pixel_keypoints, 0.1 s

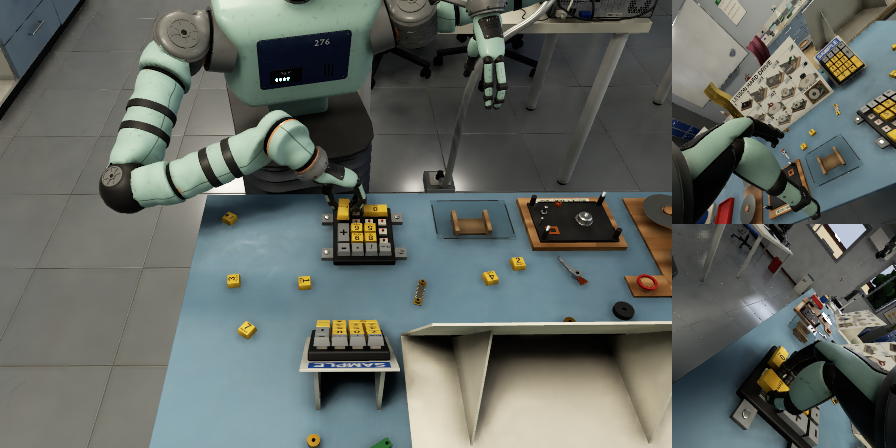R 14 -35 1036, 4 68 73, 100 -3 -3, 17, tips 13 25 104, 18 55 105, 3 54 105. L 244 -233 924, 0 69 73, -24 -70 67, 81, tips 13 10 103, 18 -89 104, 3 -90 105. Base. Camera 1575, 0 -69 -72

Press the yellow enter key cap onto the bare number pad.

R504399500501471499512471500t501511497i500495498m500496498 L656194500629272500654319500 B500500500
